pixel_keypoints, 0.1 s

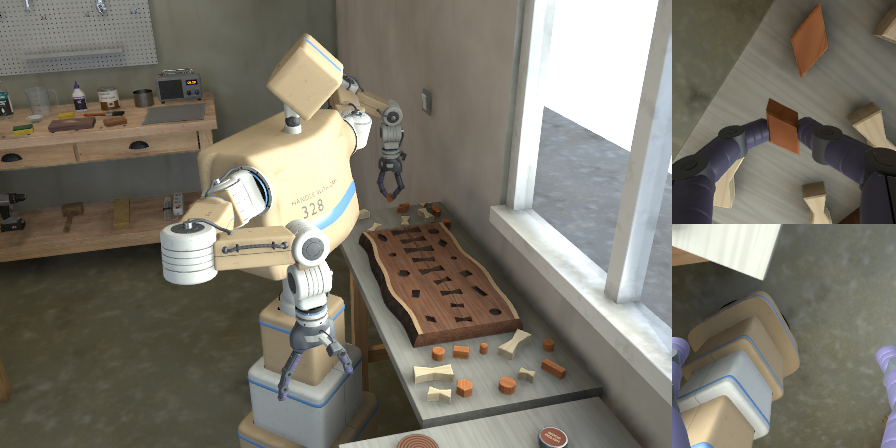R -40 309 1233, 4 89 45, -86 25 -44, 126, tips 0 -74 146, 0 74 147. L 194 -105 2236, 3 89 45, 78 26 -57, 13, tips 0 15 145, 0 -15 146. Base. Camera 996, -4 -89 -45

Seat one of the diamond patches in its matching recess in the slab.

R476657500t500500500i500500500 L559410478561459480556457476t500464476i500550459 B500500500
